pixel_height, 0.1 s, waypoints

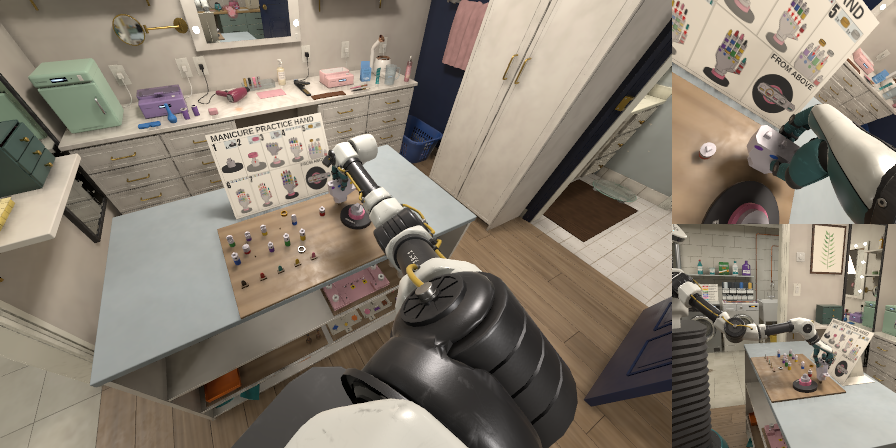R 24 569 732, 0 100 0, -41 0 91, 24, tips 15 27 124, 23 66 125, 7 66 125, -10 40 59, -21 40 54. Base. Head -48 46. Camera 677, 1 73 68, 100 -1 0

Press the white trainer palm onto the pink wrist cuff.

R342178141500525500485t505539481i498480493m498479490r500500499l500501498 B500500500 E501500
